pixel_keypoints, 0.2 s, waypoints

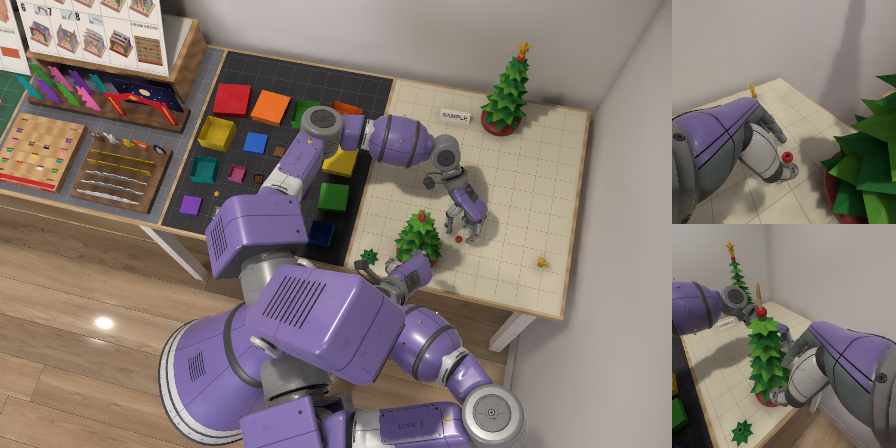R 147 75 1308, -11 -18 98, 94 -32 4, 22, tips 15 21 124, 15 73 126, 6 43 73, -10 40 65. L 305 25 1478, -15 70 70, -87 -44 24, 22, tips 15 -21 124, 15 -73 126, 6 -43 74, -10 -41 66. Base. Camera 1437, -8 -36 -93

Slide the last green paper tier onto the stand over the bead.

R563575534543556531563547531t500500500i500500500m500500501r500500500 L637461500613507501630520499t500500500i500500500m500500500r500500500 B500500500
